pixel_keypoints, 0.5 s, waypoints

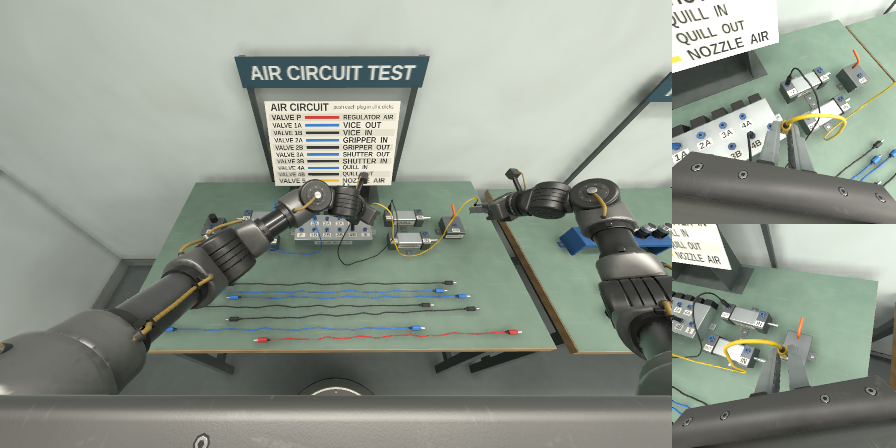R 455 -50 792, -31 3 95, 88 -38 30, 12. L 104 -35 787, 41 8 91, 77 50 -40, 12. Base. Head 0 52. Camera 777, 0 -62 -78

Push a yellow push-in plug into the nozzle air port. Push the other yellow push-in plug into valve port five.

R675469500636477502640474498 L519474500533485503528480497 B528500500
